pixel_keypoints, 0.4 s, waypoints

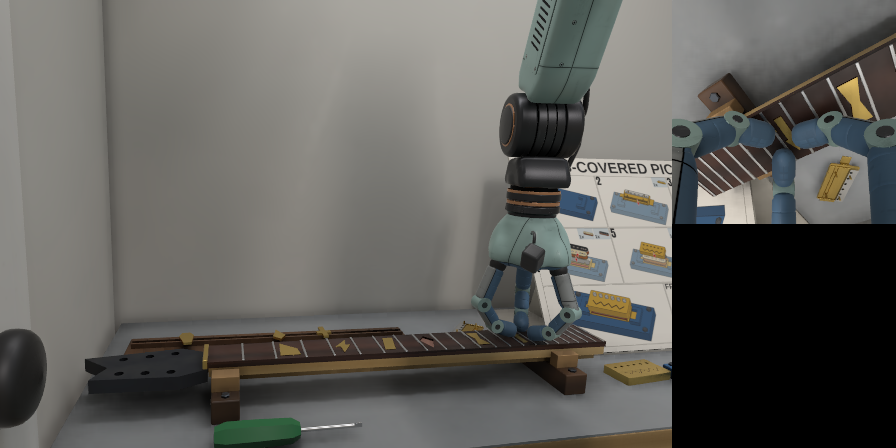R 226 135 615, -3 99 16, -66 -14 74, 15, tips 0 -16 133, 13 8 133, -13 7 133. Base. Camera 1157, 3 -99 -16

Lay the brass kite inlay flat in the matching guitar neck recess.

R691520500700672494666655506t500497500i503502500m495503500
